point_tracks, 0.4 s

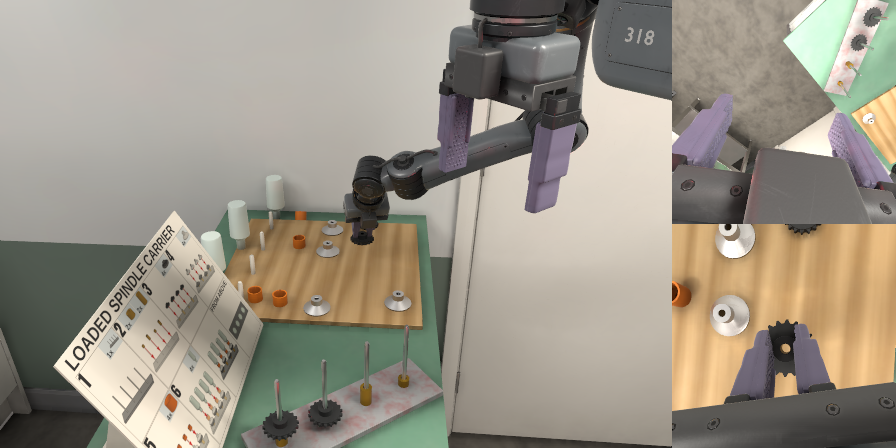R 62 13 1321, -5 53 85, 99 -8 11, 22. L 141 -44 499, 2 88 47, -54 -39 74, 94. Base. Camera 738, -1 -88 -47
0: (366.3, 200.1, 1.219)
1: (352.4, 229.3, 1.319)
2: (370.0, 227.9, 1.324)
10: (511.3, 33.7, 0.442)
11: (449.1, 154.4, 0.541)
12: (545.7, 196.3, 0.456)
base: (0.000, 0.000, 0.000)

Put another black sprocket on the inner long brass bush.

0: (371.3, 209.3, 1.137)
1: (354.2, 240.6, 1.232)
2: (368.0, 238.3, 1.241)
10: (511.5, 33.7, 0.442)
11: (449.2, 154.4, 0.541)
12: (545.9, 196.3, 0.456)
